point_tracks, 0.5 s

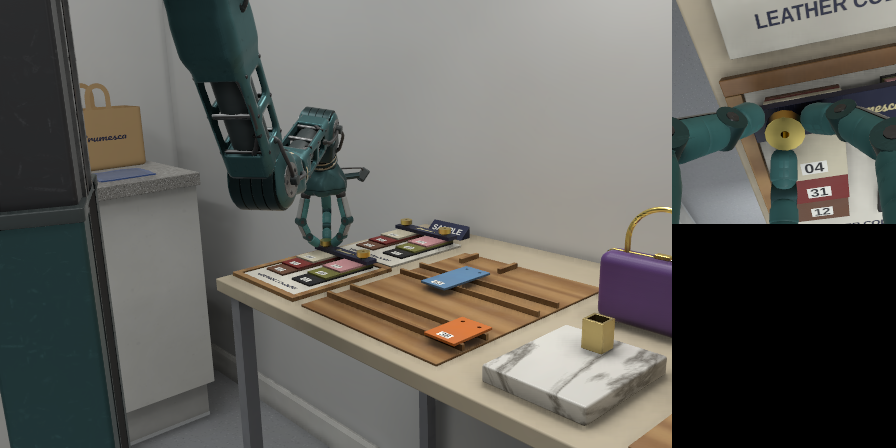R -20 28 1331, 4 97 24, -5 25 -97, 28, tips 0 -23 151, 18 11 152, -19 11 152. Base. Camera 1193, -4 -97 -24
0: (322.4, 178.3, 1.302)
1: (325.8, 234.0, 1.354)
2: (324.1, 240.3, 1.308)
3: (0.000, -0.023, 0.151)
4: (0.018, 0.011, 0.152)
5: (-0.019, 0.011, 0.152)
base: (0.000, 0.000, 0.000)

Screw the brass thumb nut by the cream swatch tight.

0: (322.4, 178.1, 1.300)
1: (323.6, 233.6, 1.355)
2: (326.4, 240.4, 1.304)
3: (0.000, -0.025, 0.152)
4: (0.022, 0.013, 0.153)
5: (-0.022, 0.012, 0.153)
